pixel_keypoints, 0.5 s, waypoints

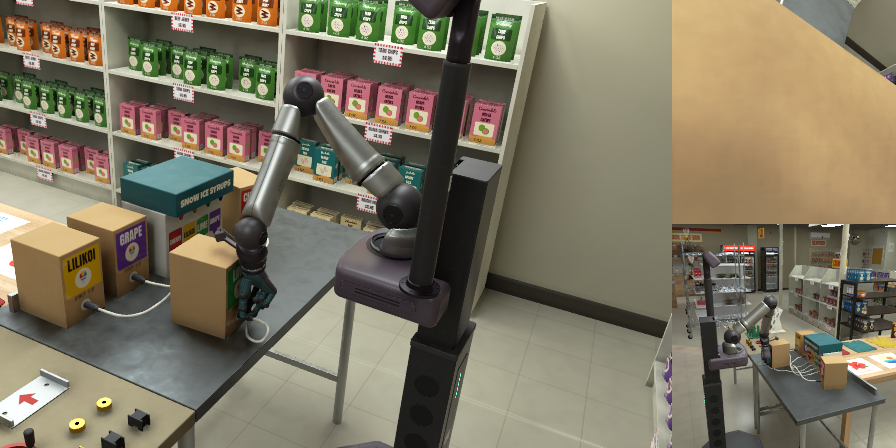R -230 225 1507, -35 94 5, 46 12 88, 11, tips 7 35 123, 22 59 126, 6 63 126, -10 43 56, -22 42 51. Base. Camera 885, 9 -91 -41

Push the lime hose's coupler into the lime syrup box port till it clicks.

R411561506391626509396626503t511526489i498483493m500486493r500499500l501499500 B501500500
